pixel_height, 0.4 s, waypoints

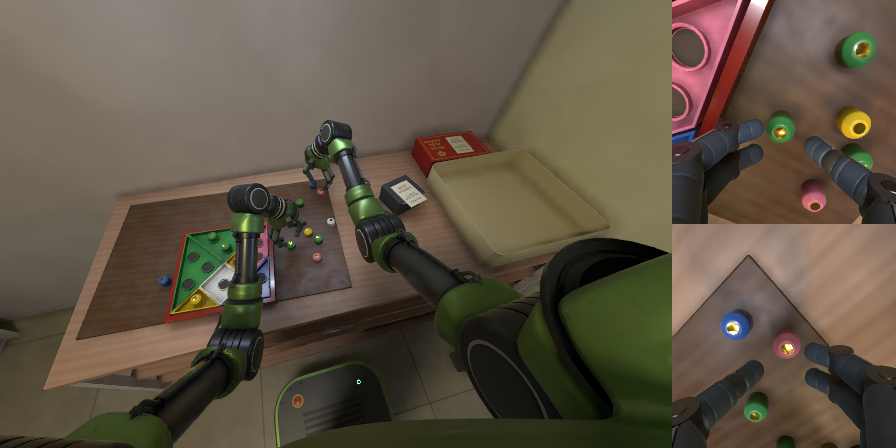R -64 638 665, 0 100 -1, 90 -1 -43, 33, tips 0 -25 145, 12 25 147, -12 24 146. L -148 647 426, 0 100 0, 83 0 56, 32, tips 0 25 145, 12 -25 146, -12 -24 147. Base. Camera 714, 0 80 60, 100 0 0

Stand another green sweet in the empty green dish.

R319183065501501500501t500500500i500500500m500500500 L290242035500501499499t500499500i500500500m500500500 B500500500
